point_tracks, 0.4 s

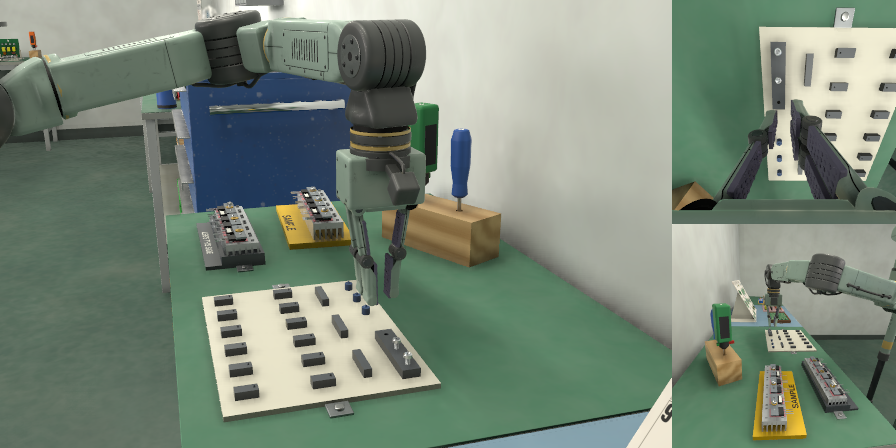R 48 64 754, 1 95 31, -97 9 -24, 15. Base. Camera 1130, -1 -95 -30
0: (379.0, 175.9, 0.717)
1: (393.3, 279.3, 0.758)
2: (362.9, 282.8, 0.750)
base: (0.000, 0.000, 0.000)

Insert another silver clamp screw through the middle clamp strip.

0: (395.0, 202.6, 0.697)
1: (409.7, 307.4, 0.738)
2: (378.6, 311.5, 0.729)
